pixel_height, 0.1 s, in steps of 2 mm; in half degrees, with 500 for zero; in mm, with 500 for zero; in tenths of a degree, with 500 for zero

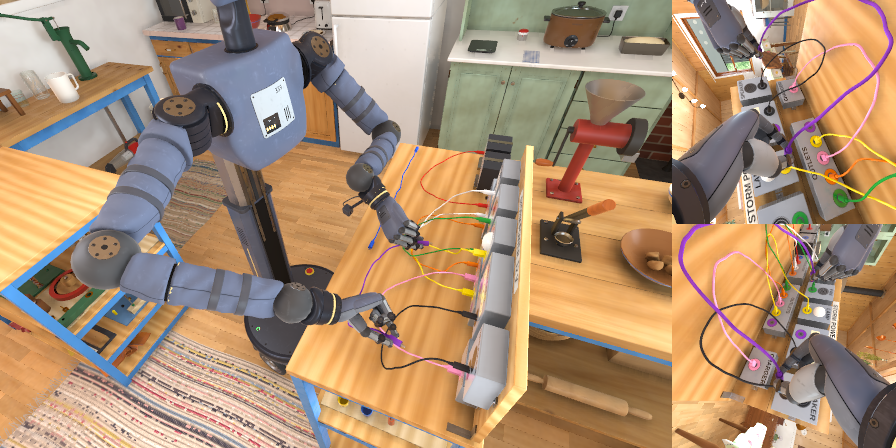R 65 665 337, 65 57 -50, 62 0 79, 1, tips 14 35 124, 16 58 126, 7 45 63, -10 43 56, -22 41 51. L 165 658 589, 82 57 -9, 11 0 99, 0, tips 14 -37 125, 16 -59 126, 7 -45 63, -10 -43 56, -22 -42 51. Base. Camera 1691, -5 70 71, 100 7 0

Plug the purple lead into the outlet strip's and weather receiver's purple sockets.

R394342510500484500499t502508498i502491497r500500500l500500501 L419253518500518501501t503482494i503518493m500500500r500500500l500500500 B500500500
